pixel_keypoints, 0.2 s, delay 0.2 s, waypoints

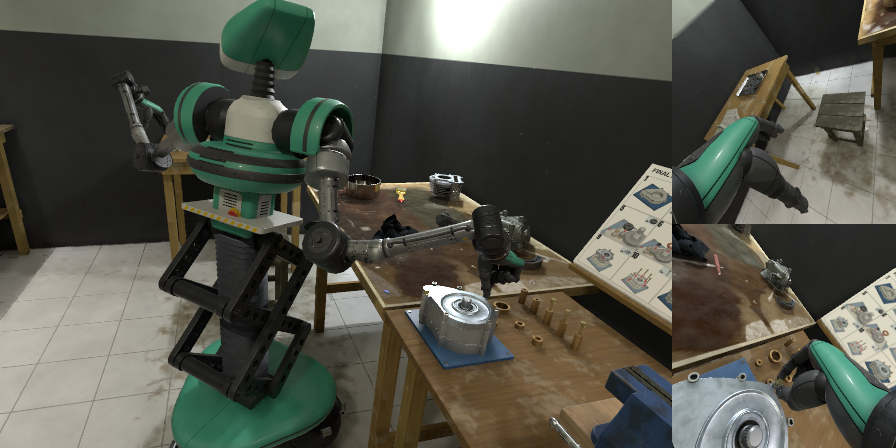R 337 145 927, -2 90 43, 69 -30 65, 0, tips 11 38 124, 18 57 125, 7 44 74, -10 41 66, -22 40 60. L -706 -360 1639, -6 92 39, -50 32 -81, 96, tips 15 12 123, 21 -106 124, 4 -106 125, -13 -107 122, -28 -104 102. Base. Camera 581, 6 -92 -39

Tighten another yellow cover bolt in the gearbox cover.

R660525500t505502499i499497499m500500499r500500500l500500500 L317315500308365500333359500 B500500500
